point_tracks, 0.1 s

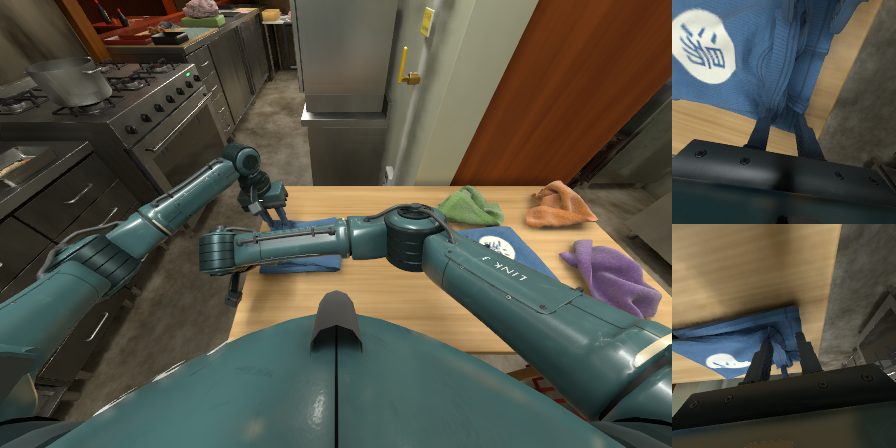R -167 79 562, 7 16 98, -100 5 6, 32. L -166 -6 638, 18 65 74, -98 12 14, 32. Base. Head 0 49. Camera 1315, 0 -66 -75
0: (246.3, 253.4, 0.444)
1: (278.6, 254.2, 0.560)
2: (258.2, 255.1, 0.564)
10: (258.3, 188.9, 0.550)
11: (268.2, 221.9, 0.642)
12: (285.4, 219.8, 0.635)
base: (0.000, 0.000, 0.000)
head: (0.001, 0.851)

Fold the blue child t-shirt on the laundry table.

0: (246.2, 253.3, 0.444)
1: (277.4, 254.4, 0.561)
2: (256.8, 254.9, 0.563)
10: (259.9, 188.6, 0.549)
11: (267.4, 221.7, 0.641)
12: (285.8, 219.9, 0.635)
head: (0.002, 0.851)
